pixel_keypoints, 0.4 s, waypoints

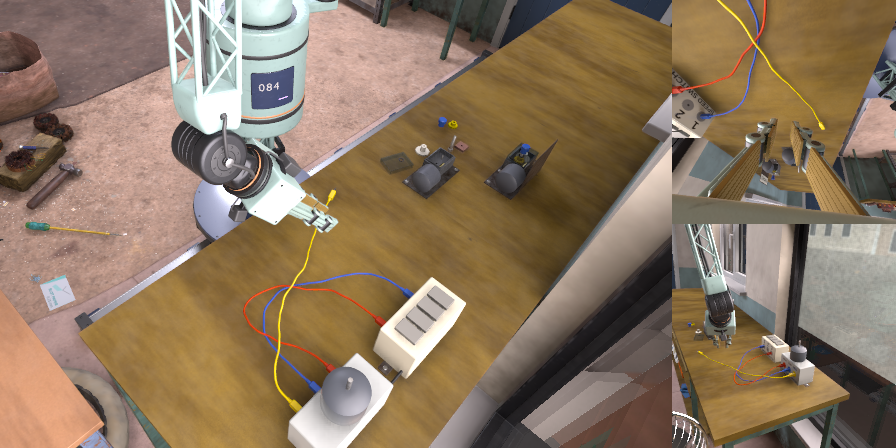R -30 -17 1022, 47 28 83, -51 -69 52, 28. Base. Camera 885, 11 -63 -77

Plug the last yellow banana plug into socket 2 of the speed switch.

R477422568503445581485431569 B500500500
